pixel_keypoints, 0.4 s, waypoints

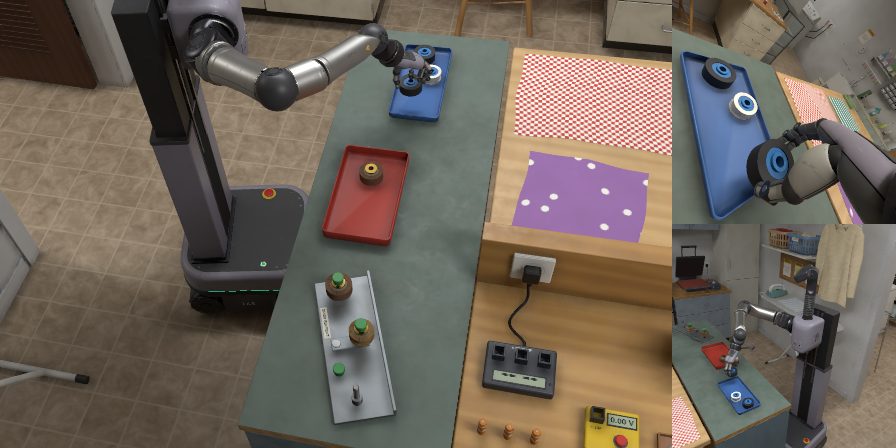R 186 -357 1975, 7 59 80, 96 -26 11, 52, tips 13 7 105, 21 71 106, 5 72 105, -8 35 47. Base. Camera 2381, -7 -60 -80

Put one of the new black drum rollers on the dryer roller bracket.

R570269462558328465581323462t501514499i499493500m500492499r500501500 B500500500
